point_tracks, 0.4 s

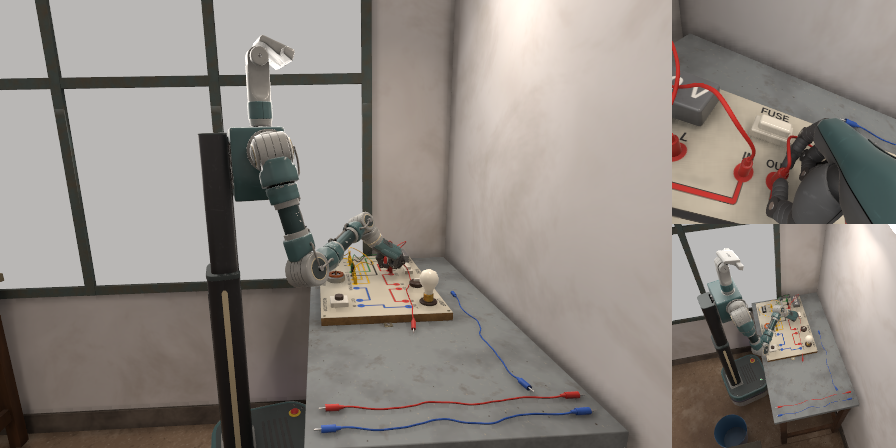R 201 168 1420, 5 89 45, 99 1 -12, 4, tips 20 33 106, 19 60 108, 7 45 63, -10 43 55, -22 42 51. Base. Camera 1323, -2 -98 -22
0: (390.4, 240.3, 1.366)
1: (386.5, 268.7, 1.422)
2: (393.2, 268.9, 1.419)
3: (0.020, 0.033, 0.106)
4: (0.019, 0.060, 0.108)
5: (0.007, 0.045, 0.063)
6: (-0.010, 0.043, 0.055)
7: (-0.022, 0.042, 0.051)
base: (0.000, 0.000, 0.000)

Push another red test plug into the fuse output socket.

0: (390.5, 236.8, 1.376)
1: (386.1, 266.9, 1.420)
2: (394.2, 267.1, 1.416)
3: (0.018, 0.029, 0.106)
4: (0.018, 0.064, 0.108)
5: (0.007, 0.044, 0.069)
6: (-0.010, 0.042, 0.061)
7: (-0.021, 0.040, 0.056)
